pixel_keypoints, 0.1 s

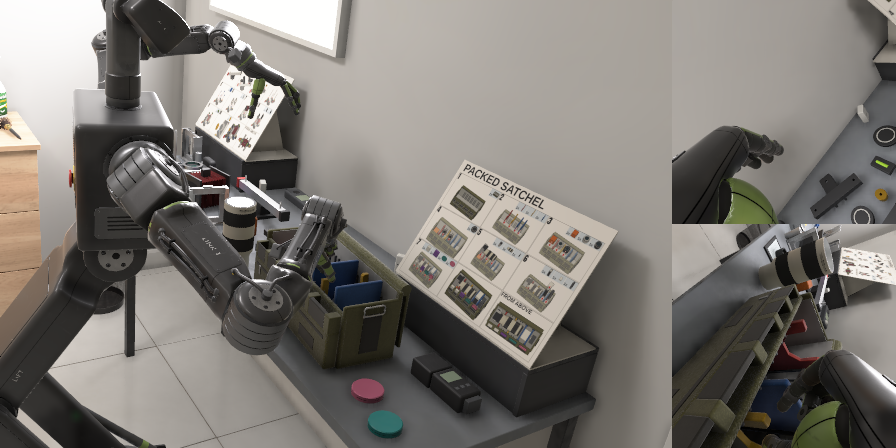R -21 101 1473, 33 76 56, -47 -39 80, 13, tips 15 27 124, 15 66 126, 6 44 74, -10 40 66, -21 39 60. L -161 -288 1812, 5 91 42, -98 11 -14, 96, tips 15 12 123, 21 -106 124, 4 -106 125, -13 -107 122, -28 -104 102. Base. Camera 814, 12 -92 -38

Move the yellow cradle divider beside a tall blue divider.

R468517504491584506486576502t500500500i500500500m500500500r500501499l500500500 L433263500t500500500
